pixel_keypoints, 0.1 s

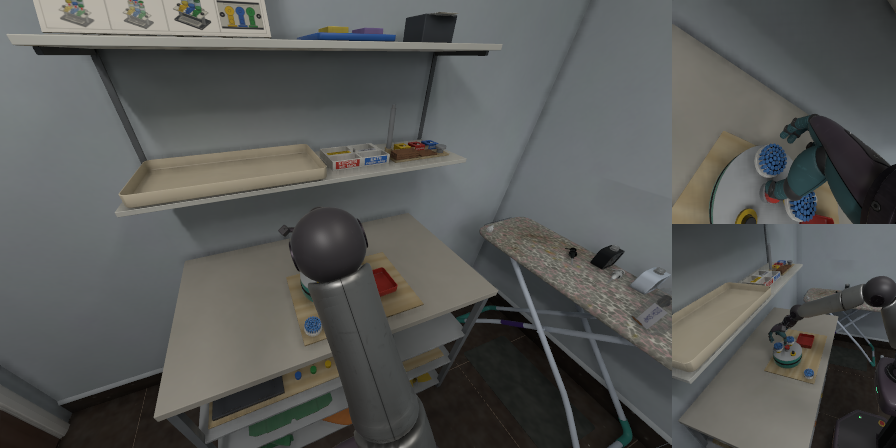R -83 101 873, 0 83 56, -22 -55 81, 69, tips 15 5 124, 24 88 125, 6 89 125, -10 40 66, -21 39 59. Base. Camera 740, 0 -82 -57

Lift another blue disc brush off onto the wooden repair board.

R474498503478550509474529499t500500500i500500500m500500500r500500500l500500499
